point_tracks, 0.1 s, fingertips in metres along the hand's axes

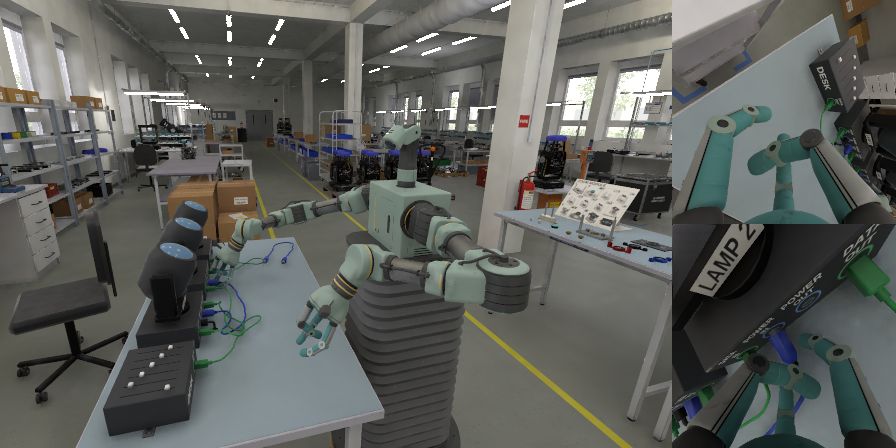R -482 219 1364, -54 84 7, 66 37 65, 44, tips 0 29 102, 18 18 151, -30 22 150. L -84 269 784, -63 78 4, -73 -56 -39, 36, tips 0 -28 102, 22 -12 147, -21 -13 147. Base. Camera 1505, 1 -96 -29
0: (229.3, 253.2, 1.355)
1: (206.2, 276.1, 1.343)
2: (220.7, 280.4, 1.385)
3 thumb: (0.000, 0.029, 0.102)
4 index: (0.018, 0.018, 0.151)
5 middle: (-0.030, 0.022, 0.150)
10: (331.0, 300.6, 0.779)
11: (288.5, 335.7, 0.773)
12: (307.3, 346.2, 0.795)
13 thumb: (0.000, -0.028, 0.102)
14 index: (0.022, -0.012, 0.147)
15 middle: (-0.021, -0.013, 0.147)
base: (0.000, 0.000, 0.000)

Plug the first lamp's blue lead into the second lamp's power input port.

0: (232.8, 254.6, 1.359)
1: (209.0, 276.0, 1.350)
2: (222.3, 281.7, 1.382)
3 thumb: (0.000, 0.028, 0.101)
4 index: (0.021, 0.016, 0.149)
5 middle: (-0.026, 0.012, 0.149)
10: (330.9, 300.6, 0.779)
11: (288.4, 335.7, 0.773)
12: (307.2, 346.2, 0.795)
13 thumb: (0.000, -0.029, 0.102)
14 index: (0.021, -0.013, 0.147)
15 middle: (-0.022, -0.013, 0.147)
